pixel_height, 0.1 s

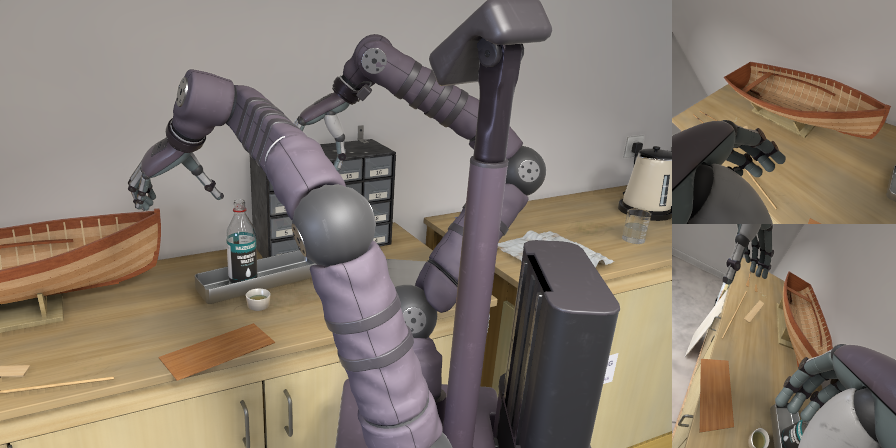R -30 386 1243, 0 100 0, -100 0 3, 62, tips 15 5 140, 21 82 140, 4 83 140, -12 82 136, -27 85 121. L -279 401 1086, 14 91 39, 99 -9 -15, 114, tips 15 24 137, 21 -109 141, 4 -109 140, -13 -110 136, -28 -111 118. Camera 806, 0 39 92, 100 -1 0

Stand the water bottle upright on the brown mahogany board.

R323186359500497500499t500497500i500500501m500500501r500500500l500500500 L193204365519502493500
